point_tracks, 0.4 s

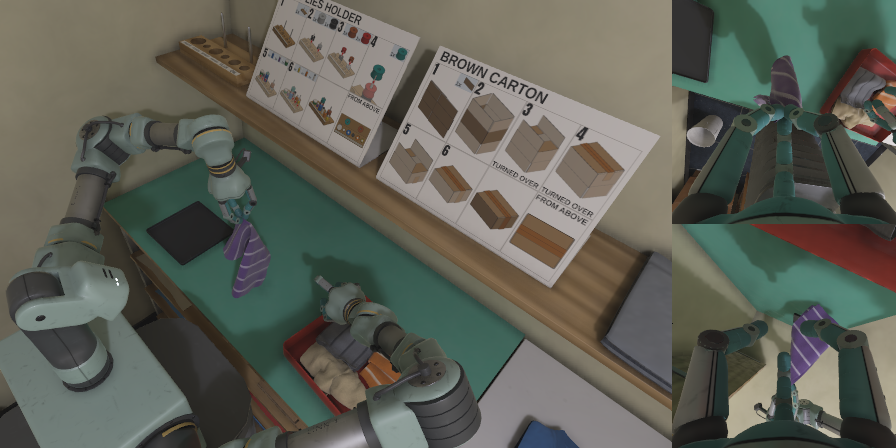R -19 162 1059, -39 -16 91, -90 27 -34, 43, tips 0 -30 147, 26 15 147, -26 15 147. L -232 -22 1052, 9 65 75, 98 -17 3, 0, tips 0 7 148, 6 -4 149, -9 -4 149. Base. Camera 1043, 6 -70 -71
0: (347.9, 305.3, 0.950)
1: (338.9, 284.9, 1.070)
2: (315.5, 293.4, 1.048)
3: (0.000, -0.030, 0.147)
4: (0.026, 0.015, 0.147)
5: (-0.026, 0.015, 0.147)
10: (226.1, 177.9, 0.962)
11: (243.9, 213.2, 1.053)
12: (235.6, 214.6, 1.052)
13: (0.000, 0.007, 0.148)
14: (0.006, -0.004, 0.149)
15: (-0.009, -0.004, 0.149)
base: (0.000, 0.000, 0.000)

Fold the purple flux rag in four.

0: (348.0, 305.4, 0.950)
1: (338.8, 285.0, 1.069)
2: (315.5, 293.4, 1.048)
3: (0.000, -0.029, 0.147)
10: (229.2, 169.4, 0.942)
11: (254.9, 203.6, 1.036)
12: (230.0, 213.4, 1.021)
13: (0.000, -0.022, 0.127)
14: (-0.030, 0.017, 0.115)
15: (0.028, 0.016, 0.116)
